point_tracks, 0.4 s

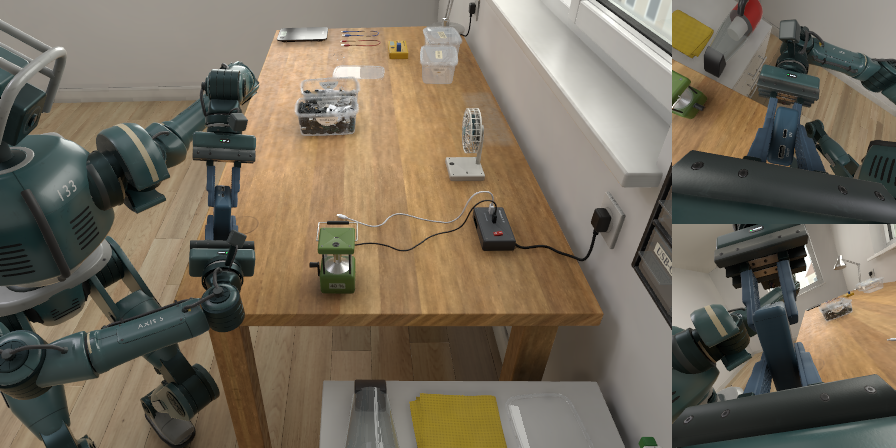R -217 -2 1013, -17 -66 73, 97 2 25, 30. L -208 -43 981, -3 100 1, -97 -3 -25, 30. Camera 761, -3 -80 -60
0: (221.4, 267.5, 0.925)
1: (206.9, 221.7, 1.007)
2: (233.8, 222.3, 1.019)
10: (223.6, 134.4, 0.980)
11: (207.8, 199.3, 0.975)
12: (235.5, 200.3, 0.987)

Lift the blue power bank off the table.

0: (221.3, 267.4, 0.925)
1: (214.7, 221.8, 1.010)
2: (225.4, 222.0, 1.015)
10: (223.9, 134.4, 0.980)
11: (200.9, 199.0, 0.972)
12: (242.0, 200.7, 0.990)
